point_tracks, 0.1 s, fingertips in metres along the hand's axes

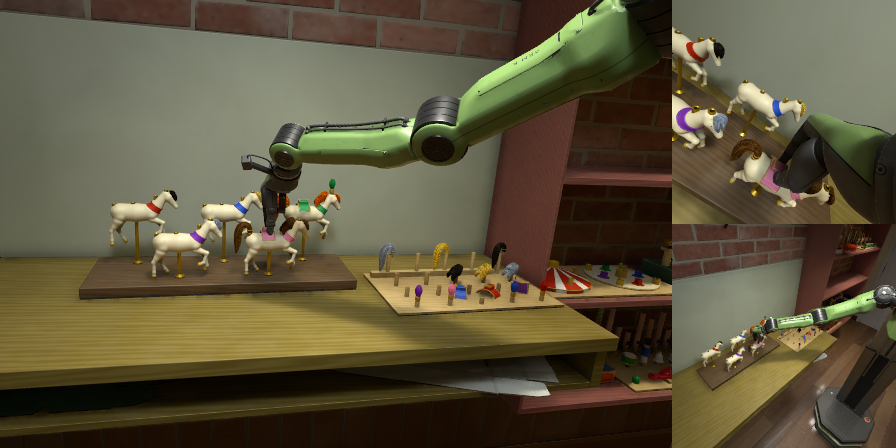R -147 6 1051, -10 95 29, -26 -31 91, 4, tips 15 33 125, 16 59 126, 7 45 63, -10 43 56. Base. Camera 412, 7 -97 -25
0: (271.5, 172.0, 1.016)
1: (268.8, 227.2, 1.040)
2: (267.4, 223.9, 1.062)
3 thumb: (0.015, 0.033, 0.125)
4 index: (0.016, 0.059, 0.126)
5 middle: (0.007, 0.045, 0.063)
6 ring: (-0.010, 0.043, 0.056)
base: (0.000, 0.000, 0.000)

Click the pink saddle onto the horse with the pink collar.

0: (272.6, 176.7, 1.018)
1: (269.9, 231.6, 1.042)
2: (268.6, 228.8, 1.061)
3 thumb: (0.017, 0.047, 0.120)
4 index: (0.018, 0.045, 0.121)
6 ring: (-0.010, 0.042, 0.057)
